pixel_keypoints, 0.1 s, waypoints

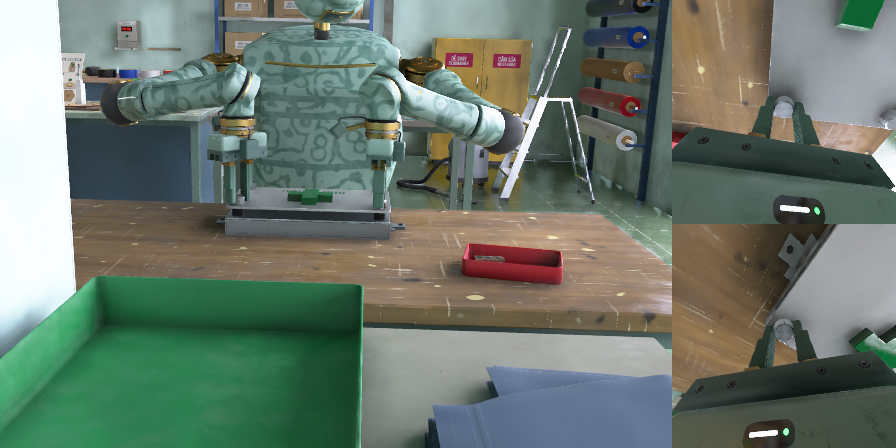R -191 -55 1485, -2 97 24, 69 -16 71, 26. L 84 -47 1476, -2 97 23, 14 -23 96, 26. Base. Camera 377, 2 -97 -24

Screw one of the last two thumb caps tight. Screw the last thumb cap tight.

R401365501388458503415455498 L545369499549458500538465496 B500500500
